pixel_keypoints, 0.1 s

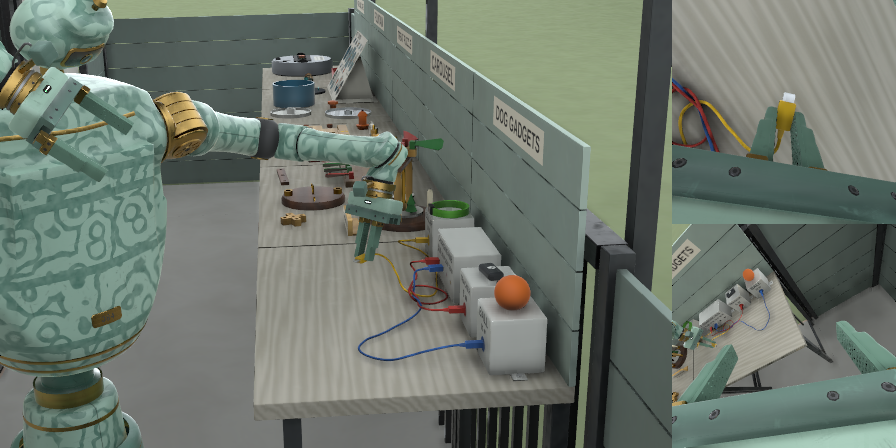R -304 -104 1230, 80 53 29, -10 59 -80, 110. L 59 61 1886, -20 98 8, -74 -20 64, 17. Camera 712, -2 -95 -31

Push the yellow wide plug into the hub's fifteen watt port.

R196308500289348500260423500 L541457500528542495536544502
